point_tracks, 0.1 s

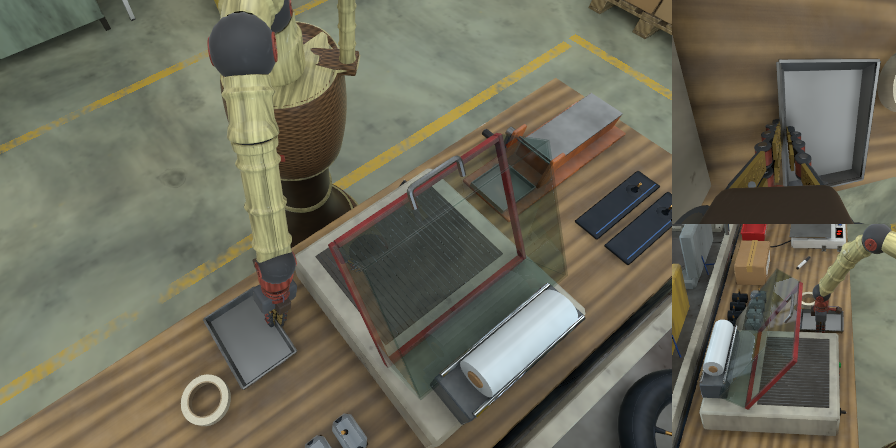R -160 247 1109, -13 59 80, -81 40 -43, 7. Camera 1084, -4 -51 -86
0: (274.0, 297.3, 1.014)
1: (278.0, 315.6, 1.115)
2: (268.8, 320.9, 1.103)

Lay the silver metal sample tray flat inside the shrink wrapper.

0: (273.9, 297.0, 1.014)
1: (276.8, 315.9, 1.114)
2: (270.0, 319.9, 1.106)
